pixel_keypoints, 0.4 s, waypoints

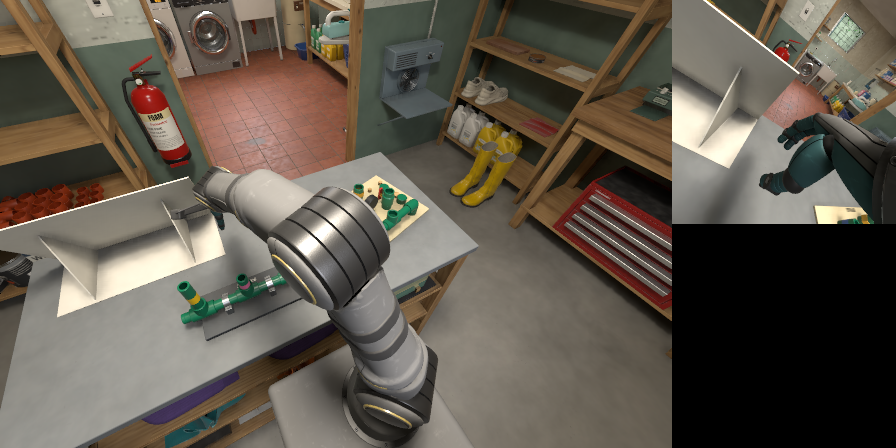R -278 -19 684, -18 64 75, -28 -76 58, 46, tips 13 10 104, 20 69 106, 5 68 105. Base. Camera 1512, 0 -66 -75

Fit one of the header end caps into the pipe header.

R449393632441460613441430614t500499500i500500500m500500500 B500500500
